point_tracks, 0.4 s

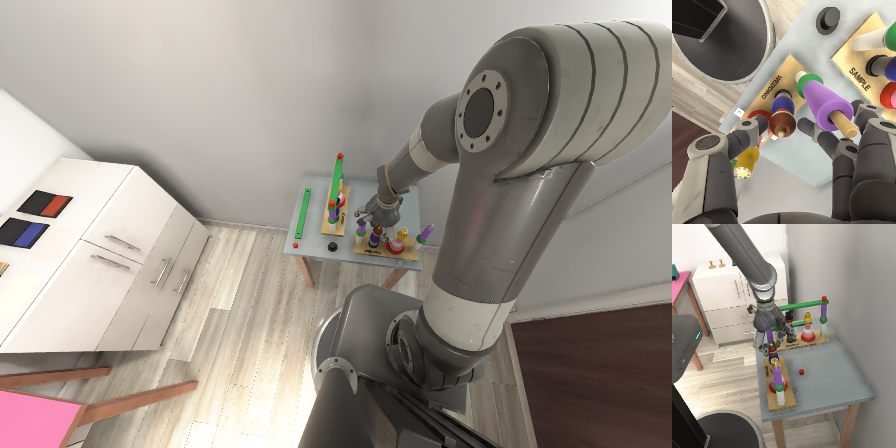R 153 18 816, 1 48 88, -49 -76 43, 40, tips 0 -34 176, 30 94 176, 0 29 178, -30 95 177. Camera 872, 0 -48 -88
0: (382.7, 210.5, 0.711)
1: (381.8, 234.3, 0.804)
2: (372.4, 221.8, 0.829)
3: (0.000, -0.034, 0.176)
4: (0.030, 0.094, 0.176)
5: (0.000, 0.029, 0.178)
6: (-0.030, 0.095, 0.177)

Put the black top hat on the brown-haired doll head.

0: (383.7, 208.2, 0.700)
1: (382.9, 233.1, 0.792)
2: (372.8, 219.6, 0.819)
3: (0.000, -0.033, 0.176)
4: (0.030, 0.119, 0.162)
5: (0.000, 0.031, 0.178)
6: (-0.030, 0.119, 0.161)
